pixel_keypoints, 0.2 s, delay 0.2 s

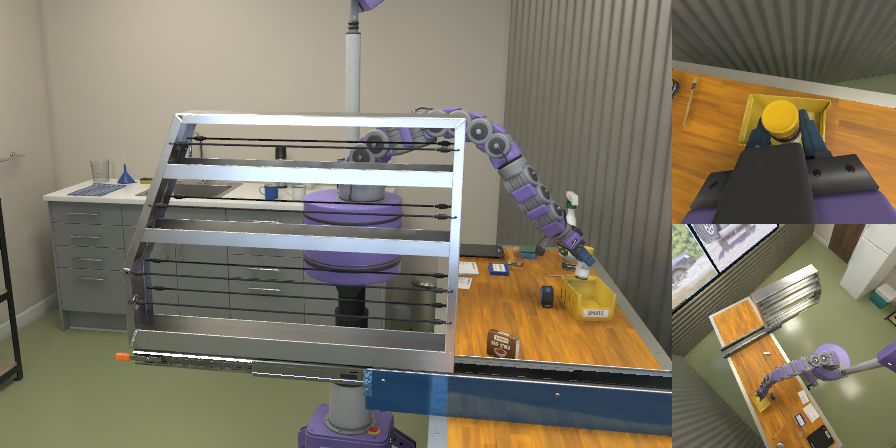R 796 112 2083, 69 65 32, 22 23 -95, 41. Base. Camera 800, 0 -97 -25

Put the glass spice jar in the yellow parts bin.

R726514501743546498753553503 B500500500
